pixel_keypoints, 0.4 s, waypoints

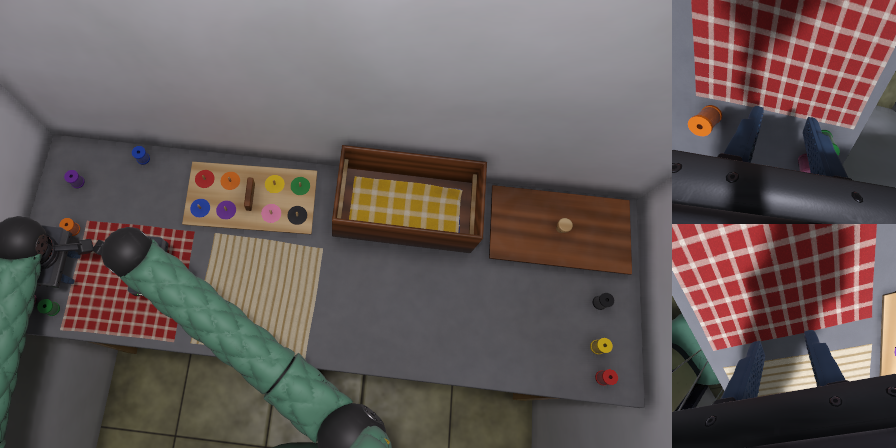R -360 110 1225, 0 29 96, 10 -95 29, 44. L -554 91 1230, 0 29 96, -11 95 -29, 44. Camera 1288, 1 -30 -95

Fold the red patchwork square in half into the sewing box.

R307558502322600501328555502 L207542502230586501237541502
